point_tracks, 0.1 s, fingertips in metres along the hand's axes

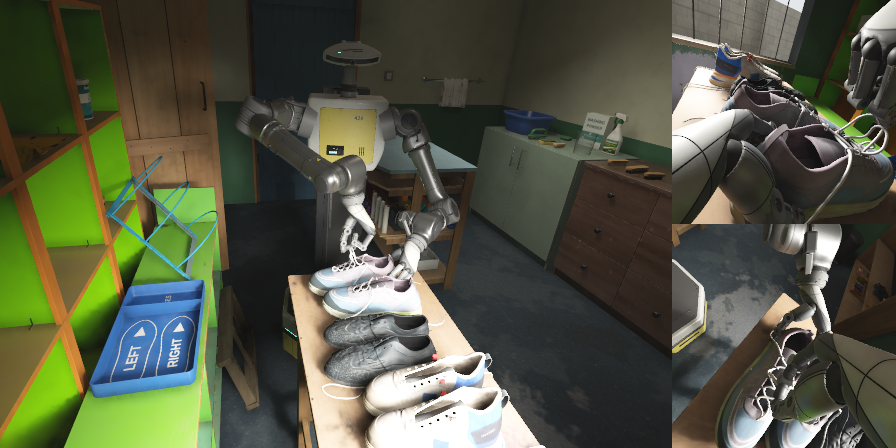R 31 73 1098, -46 85 26, 88 38 30, 0, tips 17 43 134, 24 52 125, 7 47 80, -11 43 71. L 130 161 1152, -80 58 17, -11 -42 90, 66, tips 12 -7 134, 28 -89 135, 9 -90 135, -10 -93 131. Base. Camera 869, 5 -90 -43
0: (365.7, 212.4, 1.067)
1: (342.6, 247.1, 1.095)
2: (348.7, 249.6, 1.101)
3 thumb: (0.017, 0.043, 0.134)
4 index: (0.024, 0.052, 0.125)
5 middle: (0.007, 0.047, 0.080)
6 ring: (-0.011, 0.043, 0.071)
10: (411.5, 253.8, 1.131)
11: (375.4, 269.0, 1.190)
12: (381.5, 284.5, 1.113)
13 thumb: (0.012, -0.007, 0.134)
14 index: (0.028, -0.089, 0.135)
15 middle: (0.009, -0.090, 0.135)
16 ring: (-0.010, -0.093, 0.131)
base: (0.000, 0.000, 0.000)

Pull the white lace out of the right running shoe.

0: (371.4, 212.3, 1.067)
1: (351.2, 248.3, 1.100)
2: (357.4, 250.2, 1.105)
3 thumb: (0.018, 0.051, 0.131)
4 index: (0.021, 0.039, 0.116)
5 middle: (0.007, 0.048, 0.080)
10: (412.7, 259.3, 1.140)
11: (377.4, 275.3, 1.193)
12: (382.5, 288.7, 1.130)
13 thumb: (0.017, -0.057, 0.122)
14 index: (0.023, -0.059, 0.129)
15 middle: (0.006, -0.071, 0.131)
16 ring: (-0.011, -0.086, 0.131)
